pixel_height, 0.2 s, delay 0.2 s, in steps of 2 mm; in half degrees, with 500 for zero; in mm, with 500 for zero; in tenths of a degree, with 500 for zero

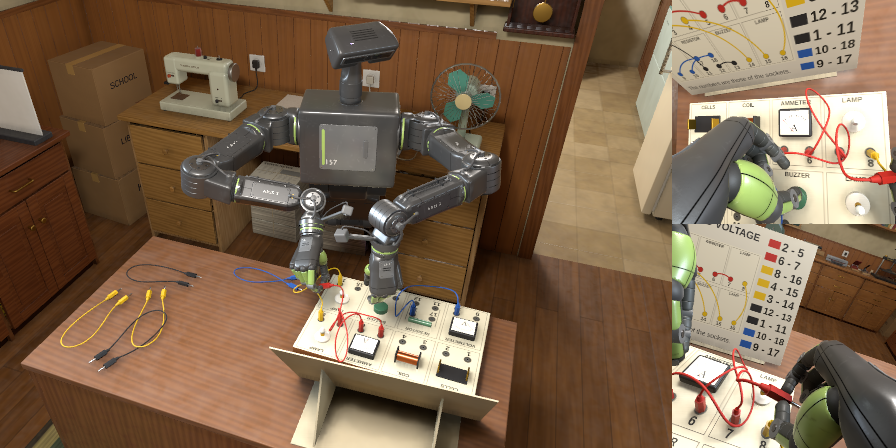R -23 917 1007, 29 91 -29, -40 -16 -90, 1, tips 17 34 106, 19 56 108, 7 45 62, -10 43 56, -22 42 51. L 90 880 970, -17 83 53, -18 -55 81, 12, tips 15 -28 125, 15 -66 125, 6 -43 74, -10 -40 66, -22 -39 60. Base. Camera 1827, 1 58 82, 100 -1 0

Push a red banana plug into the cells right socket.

R321289455500500500499t502511495i503487491m500500500r500499500l500500500 L362282480529443515501t499500500i500500500m500500500r500500500l500500500 B500500500
